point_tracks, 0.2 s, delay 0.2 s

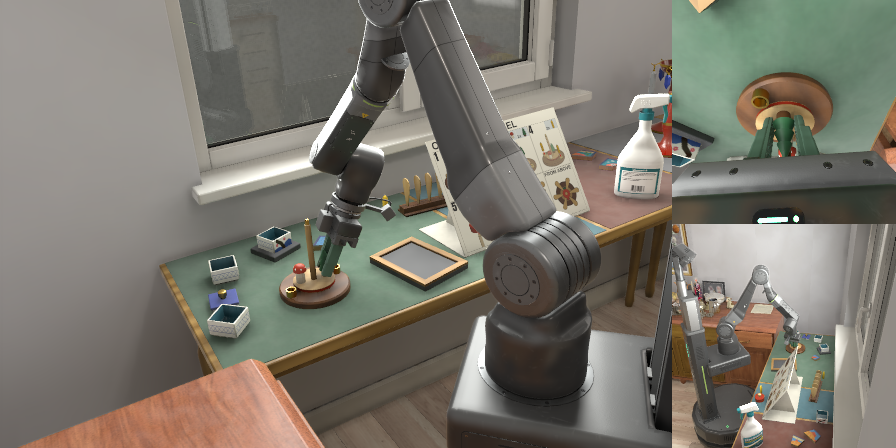R -21 86 1209, -32 89 32, 27 40 -87, 25. Base. Camera 645, -9 -90 -43
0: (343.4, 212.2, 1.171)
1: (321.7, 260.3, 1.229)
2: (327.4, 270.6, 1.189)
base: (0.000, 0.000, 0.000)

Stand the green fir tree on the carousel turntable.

0: (343.9, 216.6, 1.175)
1: (322.9, 265.4, 1.228)
2: (327.4, 273.7, 1.197)
